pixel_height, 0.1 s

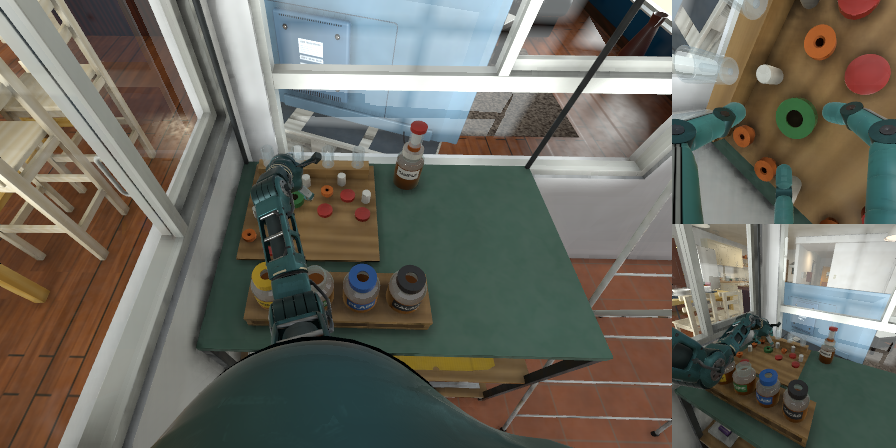R -124 673 596, 2 88 48, -3 48 -88, 85, tips 0 -51 152, 44 25 152, -44 25 153. Base. Head -8 55. Camera 761, 0 82 57, 100 0 0

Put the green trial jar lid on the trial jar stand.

R291186077501498501501t500500500i501500500m500501500 B500500500 E501500
